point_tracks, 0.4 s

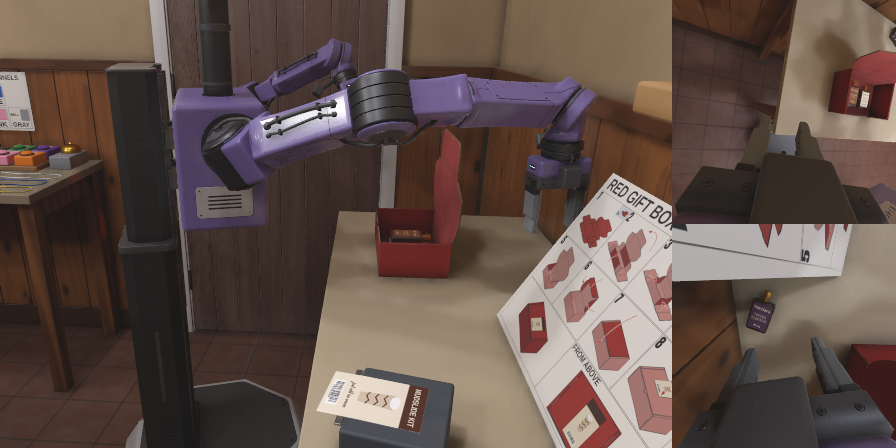R 388 -2 949, 2 93 37, -99 8 -14, 68. L 77 -271 1453, 35 94 0, -6 2 -100, 34. Base. Camera 1245, 2 -94 -34
0: (558.8, 157.1, 0.905)
1: (572.4, 220.0, 0.955)
2: (527.1, 224.0, 0.943)
10: (347.5, 84.4, 1.454)
11: (362.7, 123.4, 1.426)
12: (362.9, 126.6, 1.480)
base: (0.000, 0.000, 0.000)

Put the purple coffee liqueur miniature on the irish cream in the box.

0: (579.9, 195.9, 0.931)
1: (601.4, 260.4, 0.953)
2: (549.2, 255.6, 0.990)
10: (347.5, 84.4, 1.454)
11: (362.7, 123.4, 1.426)
12: (362.9, 126.7, 1.480)
